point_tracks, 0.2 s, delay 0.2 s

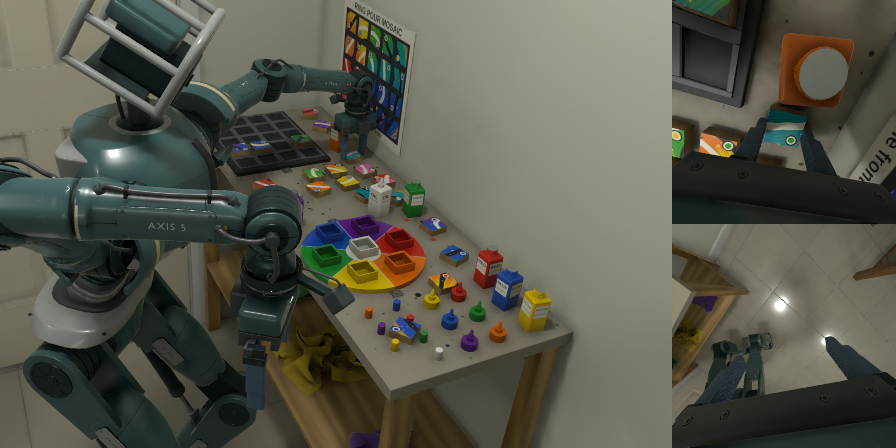R -82 172 889, -7 84 53, -17 51 -84, 110. L 46 -199 2021, -8 84 54, 86 -22 47, 47. Base. Camera 923, 7 -84 -53
0: (270.3, 285.1, 0.825)
1: (280.5, 329.3, 0.944)
2: (254.1, 400.9, 0.834)
10: (355.4, 112.5, 1.956)
11: (361.4, 149.9, 2.037)
12: (341.1, 154.1, 2.005)
base: (0.000, 0.000, 0.000)

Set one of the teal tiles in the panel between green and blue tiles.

10: (351.1, 103.7, 1.925)
11: (356.3, 142.3, 2.003)
12: (338.0, 145.9, 1.976)
